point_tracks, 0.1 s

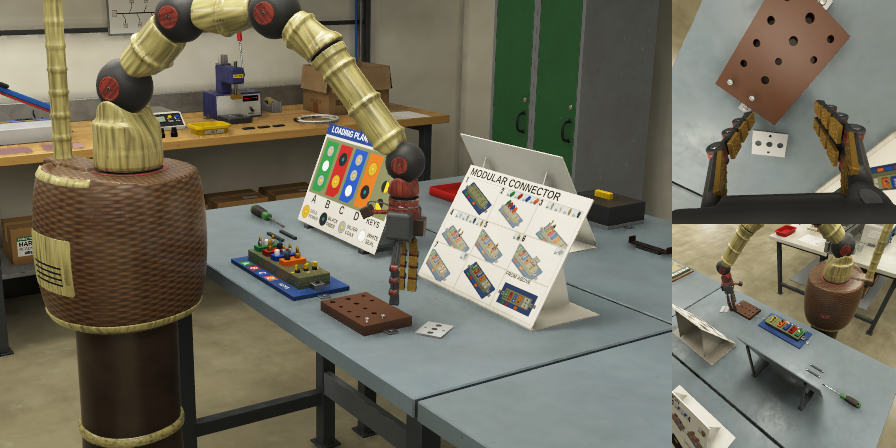R 137 141 2004, -2 96 26, 32 -24 92, 88. Base. Camera 725, 0 -97 -26
0: (401.6, 235.0, 1.973)
1: (392.9, 297.3, 1.955)
2: (405.7, 281.7, 2.054)
base: (0.000, 0.000, 0.000)

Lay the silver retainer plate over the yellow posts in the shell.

0: (420.5, 243.5, 1.943)
1: (409.7, 306.5, 1.926)
2: (427.4, 291.1, 2.021)
